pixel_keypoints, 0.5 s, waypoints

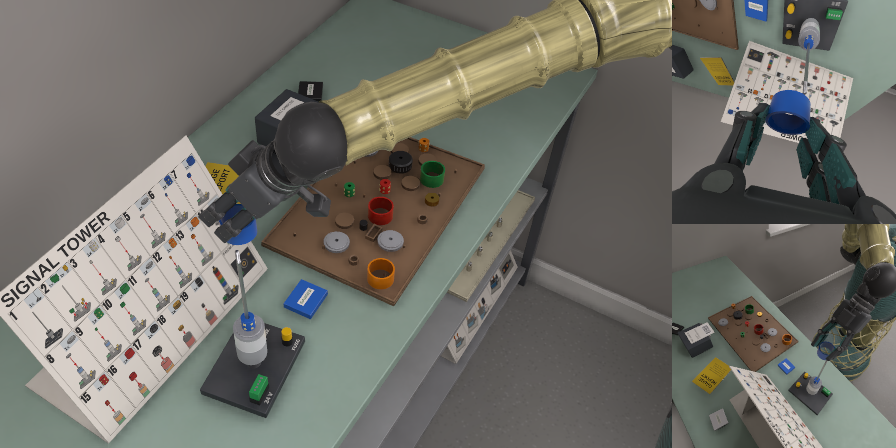R -142 -19 1041, -51 32 80, -52 63 -58, 49. Base. Camera 1122, 0 -68 -74

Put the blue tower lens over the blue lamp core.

R436564603413576590389615599 B500500500
